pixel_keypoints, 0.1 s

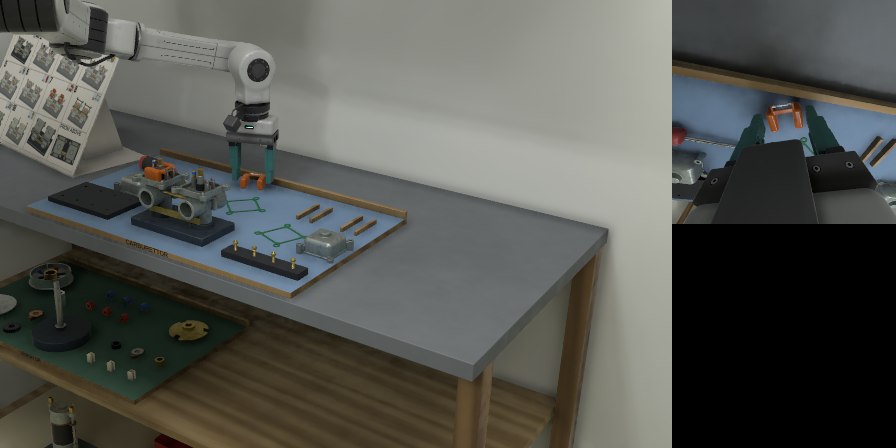R -168 -100 1916, -3 92 39, 98 10 -17, 60. Base. Camera 705, 2 -92 -39

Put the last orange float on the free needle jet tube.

R416342501 B500500500
